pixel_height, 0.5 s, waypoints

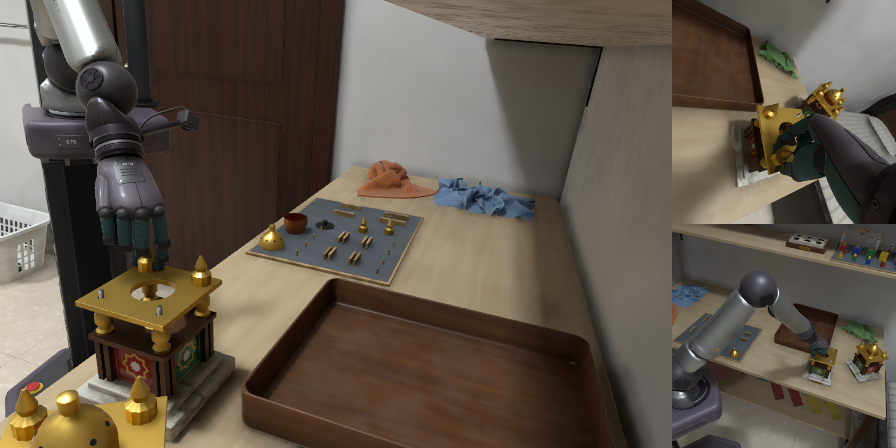R -232 303 589, 0 100 0, 54 0 -84, 2, tips 2 35 125, 27 59 126, 7 45 70, -10 40 63, -21 41 56. Camera 472, 3 37 93, 100 -8 0

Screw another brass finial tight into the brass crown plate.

R147258169500500500498t516509496i492492496m500500499r500500500l500500500
